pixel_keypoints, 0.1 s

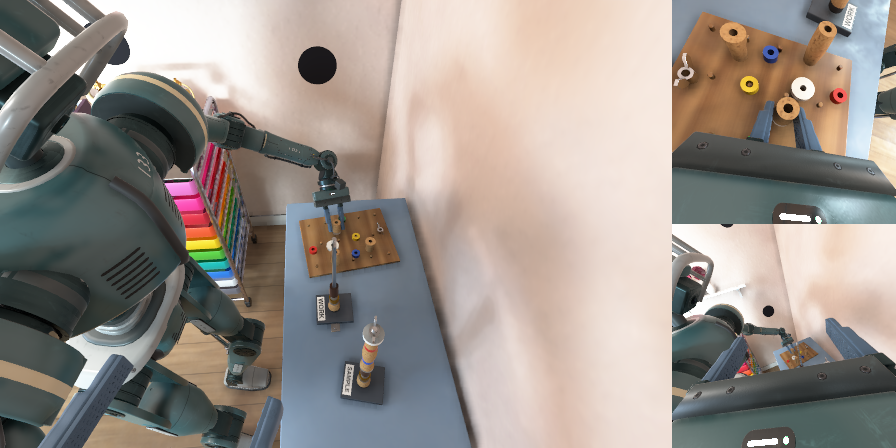R -103 121 247, 24 -70 67, 97 19 -15, 110. L 1 9 1115, 17 98 14, -97 19 -17, 28. Camera 1626, 0 -63 -77

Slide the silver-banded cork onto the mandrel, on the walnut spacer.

R223942499272721499440793500 L493436469496495472503493468
